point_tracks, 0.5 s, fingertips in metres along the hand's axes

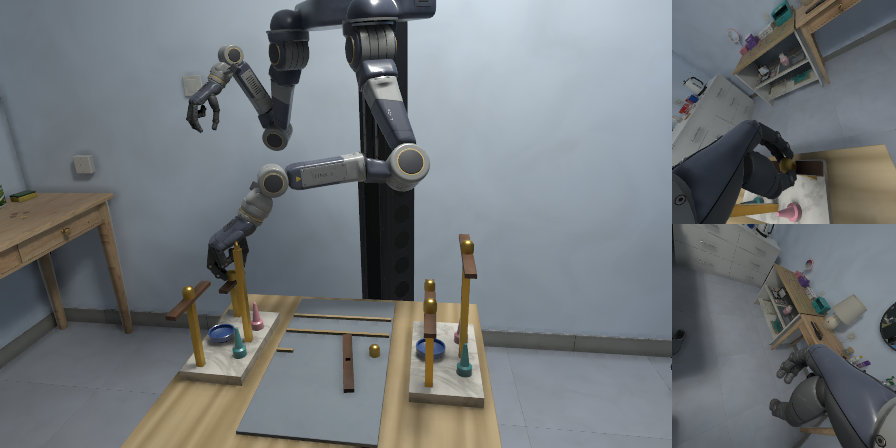R -408 -306 1517, 5 94 35, -84 23 -49, 30, tips 15 24 125, 24 70 126, 7 69 125, -10 40 66, -21 39 59. L -240 111 1105, 5 94 34, 96 -14 23, 15, tips 16 -31 124, 24 -60 125, 6 -62 125, -9 -41 58, -21 -41 53. Base. Camera 605, -5 -94 -34
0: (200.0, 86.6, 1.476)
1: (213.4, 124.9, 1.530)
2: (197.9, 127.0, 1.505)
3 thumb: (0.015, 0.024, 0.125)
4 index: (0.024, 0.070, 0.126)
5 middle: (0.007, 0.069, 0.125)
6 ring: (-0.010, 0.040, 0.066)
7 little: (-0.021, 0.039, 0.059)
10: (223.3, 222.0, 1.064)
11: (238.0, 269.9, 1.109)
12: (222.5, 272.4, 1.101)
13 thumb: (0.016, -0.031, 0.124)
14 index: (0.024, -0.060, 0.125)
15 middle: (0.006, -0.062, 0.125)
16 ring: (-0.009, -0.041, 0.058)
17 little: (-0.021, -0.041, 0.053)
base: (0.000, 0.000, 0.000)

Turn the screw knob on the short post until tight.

0: (199.9, 86.5, 1.475)
1: (213.4, 124.9, 1.529)
2: (197.9, 127.0, 1.505)
4 index: (0.023, 0.070, 0.126)
5 middle: (0.006, 0.069, 0.125)
7 little: (-0.022, 0.039, 0.060)
10: (223.8, 222.5, 1.062)
11: (234.1, 272.6, 1.097)
12: (227.8, 270.8, 1.108)
13 thumb: (0.016, -0.044, 0.120)
14 index: (0.023, -0.054, 0.123)
15 middle: (0.006, -0.056, 0.123)
16 ring: (-0.010, -0.042, 0.057)
17 little: (-0.021, -0.042, 0.051)
